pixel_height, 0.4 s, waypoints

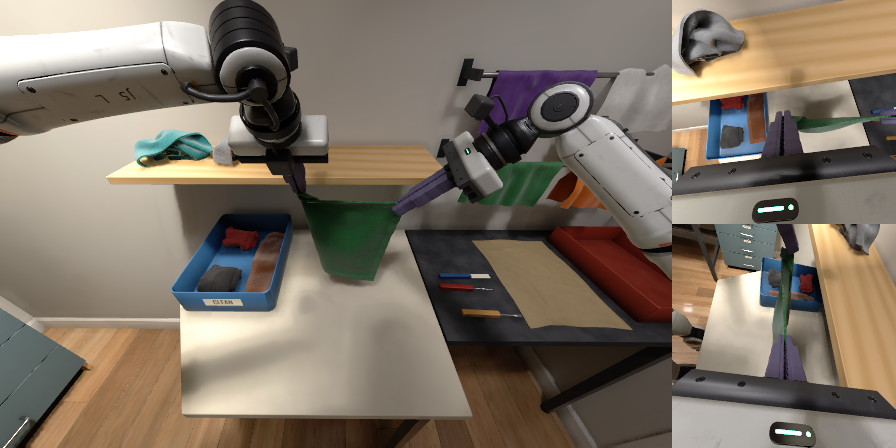R 133 256 388, -65 73 20, 15 -13 98, 3. L -74 214 403, 1 81 59, 100 -1 -1, 3. Base. Head 0 38. Camera 576, 0 61 79, 100 0 0

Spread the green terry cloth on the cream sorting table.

R399201320515492477498 L299193336494497500499
